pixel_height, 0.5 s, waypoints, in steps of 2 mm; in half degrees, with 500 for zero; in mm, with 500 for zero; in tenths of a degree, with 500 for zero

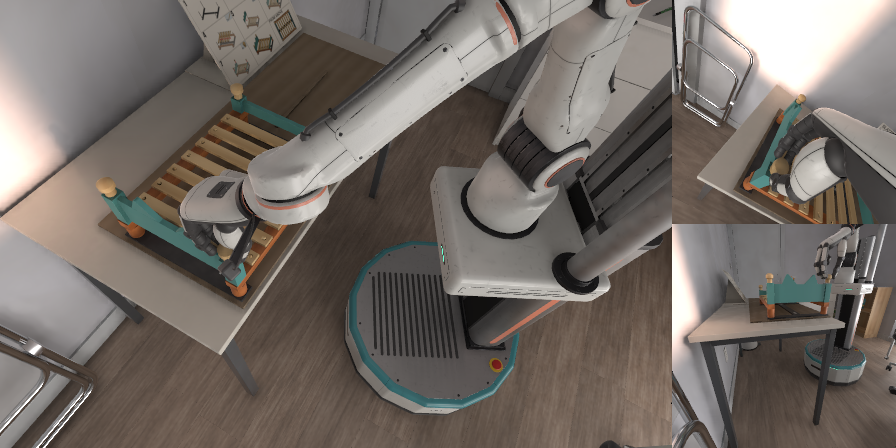R -151 628 337, 1 100 0, -88 1 48, 28, tips 22 41 177, 34 89 178, 9 91 178, -14 57 94, -31 55 84. Base. Camera 1617, 7 84 54, 100 -8 0

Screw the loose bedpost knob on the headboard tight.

R224247495499488501482t501514497i499492498m500494498r500501496l501501497 B500500500
